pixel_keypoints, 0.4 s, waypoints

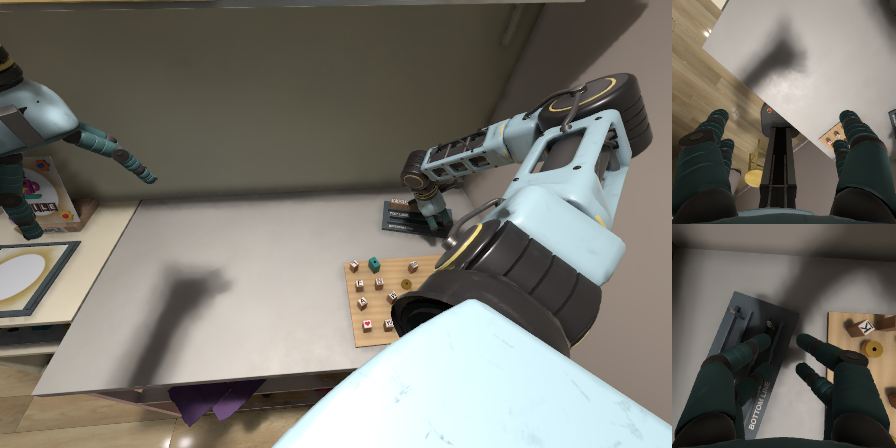R 292 -14 771, 47 50 73, 17 76 -63, 26, tips 19 -21 131, 19 21 131, -19 21 131, -19 -21 131. L -320 -40 343, 0 66 76, 68 -56 48, 112, tips 19 66 131, 19 -66 131, -19 -66 131, -19 66 131. Base. Camera 1459, 0 -65 -76

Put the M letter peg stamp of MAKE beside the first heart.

R638544307627554354645577345i500500500m500500500r500500500 L166313500306418500191494501 B500500500
